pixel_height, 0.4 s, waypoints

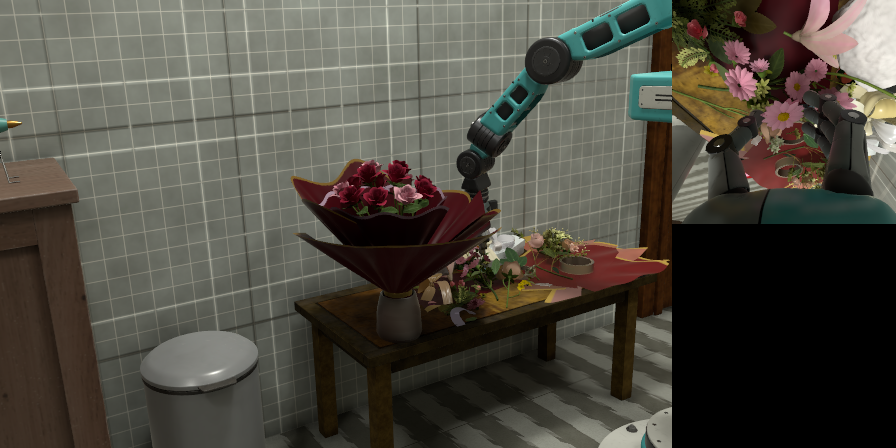R 339 500 1601, 4 99 11, -20 -10 97, 41, tips 0 -28 122, 19 26 123, 0 28 123, -19 26 123. Camera 604, -1 25 97, 100 6 0

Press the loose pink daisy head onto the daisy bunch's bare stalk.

R477244106500500500497t500502500i500500500m500498500r500500500
